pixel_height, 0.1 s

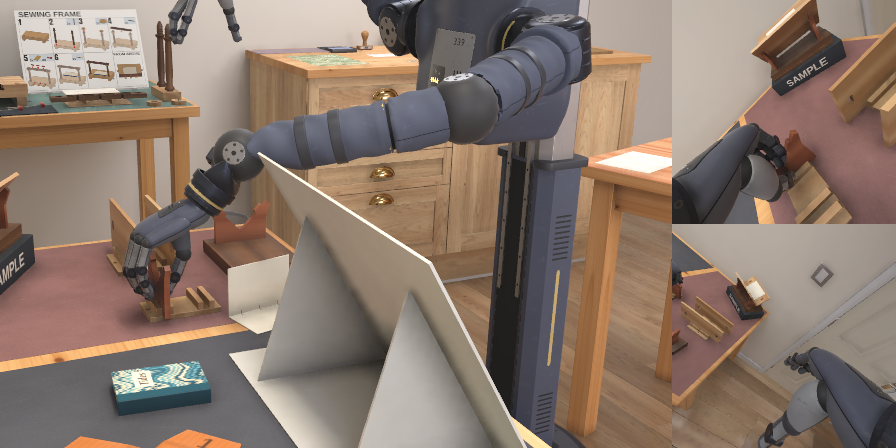R -241 176 1741, 0 100 0, -89 0 -46, 96, tips 15 -12 123, 21 106 124, 4 106 125, -13 107 122, -28 104 102. L -240 469 1186, -5 100 -2, 97 5 24, 10, tips 16 -35 123, 21 -59 125, 4 -62 125, -12 -62 121, -28 -63 109. Base. Camera 510, 1 30 95, 100 -2 0

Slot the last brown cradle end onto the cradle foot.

L158285041500500500490t503484495i500509497m501509496r499506500l500506499 B500500500
